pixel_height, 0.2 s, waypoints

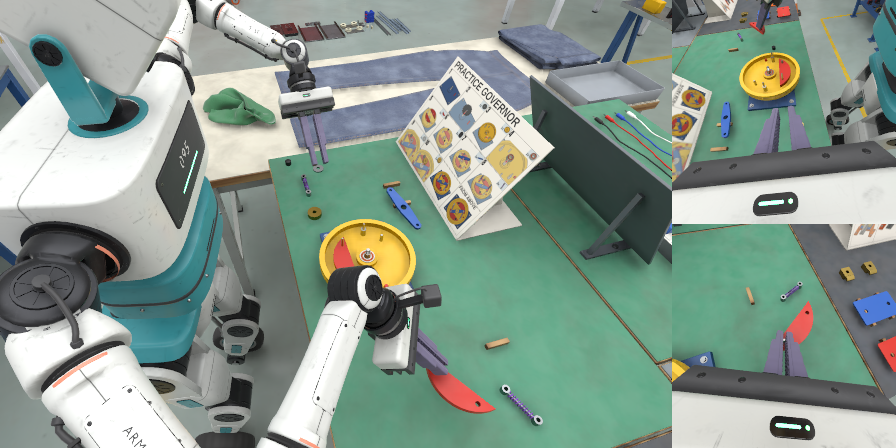R 180 649 224, 60 79 -13, -22 0 -98, 5. L -42 578 697, 23 65 -73, -95 -1 -30, 16. Base. Camera 735, 0 76 65, 100 0 0

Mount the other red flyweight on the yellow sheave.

R434344107500465499495 L318158158500500500500 B500500500
